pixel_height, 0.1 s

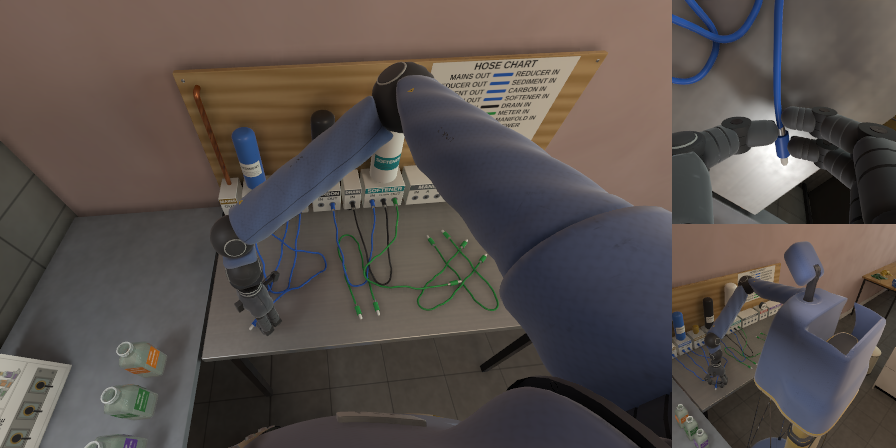R -216 859 339, -4 100 -3, 72 0 -69, 5, tips 0 -17 158, 15 7 160, -15 15 160. Base. Head -9 51. Camera 884, 0 78 62, 100 0 0

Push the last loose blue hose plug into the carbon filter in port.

R260316035500500500495t500504498i500497499m500496499 E500500
